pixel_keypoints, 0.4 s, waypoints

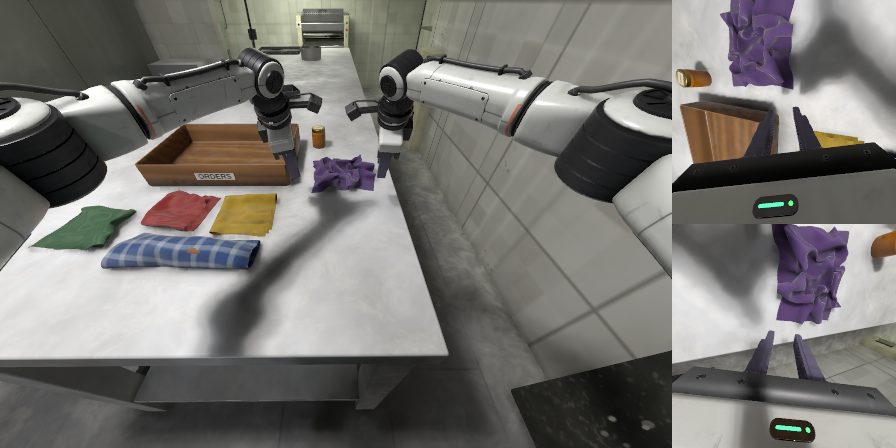R 128 -159 625, 6 36 93, 12 -93 35, 36. L -115 -156 619, 5 38 92, 20 90 -38, 34. Base. Head 0 45. Camera 428, 0 -71 -71

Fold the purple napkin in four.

R540372572535425565537401559 L468375564474428560475405554 B500500500 E499500
